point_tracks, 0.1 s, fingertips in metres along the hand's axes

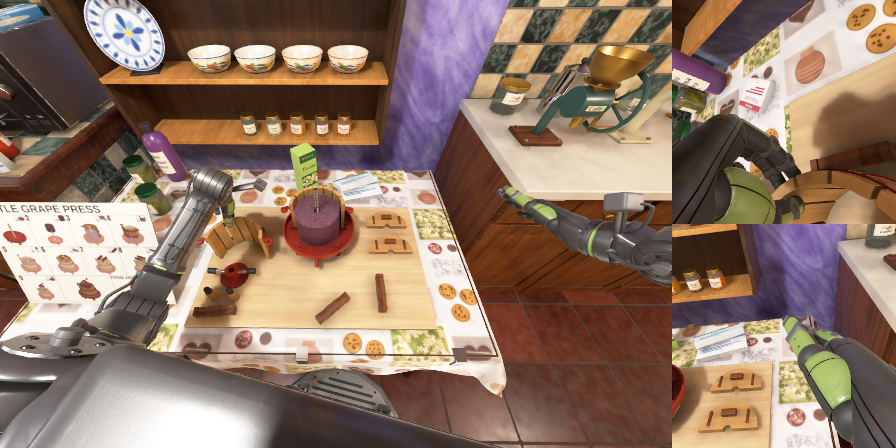R 331 10 490, -63 29 71, 32 -74 59, 28, tips 55 104 74, 26 141 100, 5 154 102, -18 145 97, -40 123 85. L -323 -11 713, -15 75 65, 41 64 -65, 10, tips 15 -33 125, 24 -59 126, 6 -57 126, -10 -40 66, -21 -39 60. Base. Camera 675, 0 -63 -78
0: (572.0, 208.5, 0.405)
1: (494.9, 237.1, 0.476)
2: (493.1, 219.5, 0.505)
3 thumb: (0.055, 0.104, 0.074)
4 index: (0.026, 0.141, 0.100)
5 middle: (0.005, 0.154, 0.102)
6 ring: (-0.018, 0.145, 0.097)
7 little: (-0.040, 0.123, 0.085)
10: (221.6, 185.6, 0.635)
11: (228.8, 222.4, 0.704)
12: (227.6, 216.1, 0.723)
13 thumb: (0.015, -0.033, 0.125)
14 index: (0.024, -0.059, 0.126)
15 middle: (0.006, -0.057, 0.126)
16 ring: (-0.010, -0.040, 0.066)
17 little: (-0.021, -0.039, 0.060)
base: (0.000, 0.000, 0.000)

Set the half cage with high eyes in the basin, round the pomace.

0: (571.8, 208.4, 0.405)
1: (494.8, 237.0, 0.476)
2: (493.0, 219.4, 0.505)
4 index: (0.026, 0.144, 0.096)
6 ring: (-0.018, 0.144, 0.098)
10: (221.6, 185.7, 0.636)
11: (228.6, 221.4, 0.707)
12: (227.9, 217.2, 0.720)
13 thumb: (0.016, -0.046, 0.121)
14 index: (0.023, -0.052, 0.124)
15 middle: (0.006, -0.054, 0.123)
16 ring: (-0.010, -0.040, 0.064)
17 little: (-0.021, -0.039, 0.059)
